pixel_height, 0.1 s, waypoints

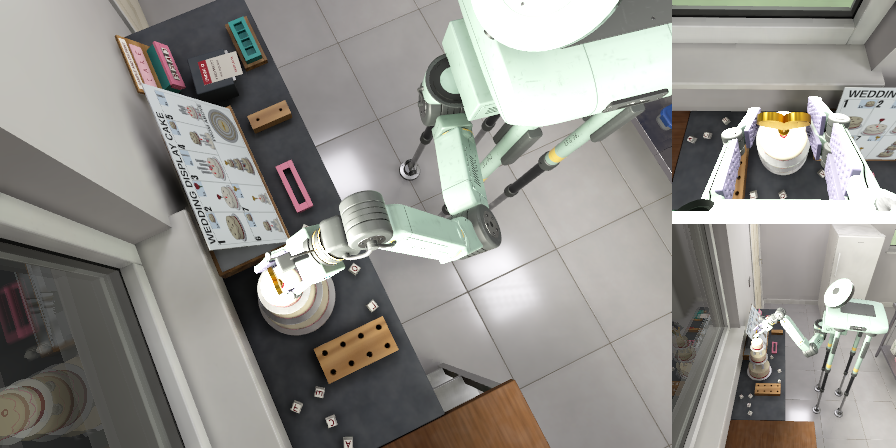R -112 848 78, -62 73 -29, -42 0 91, 52. Base. Camera 1287, 0 98 21, 100 0 0

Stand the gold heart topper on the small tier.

R276280430500500500490 B500500500
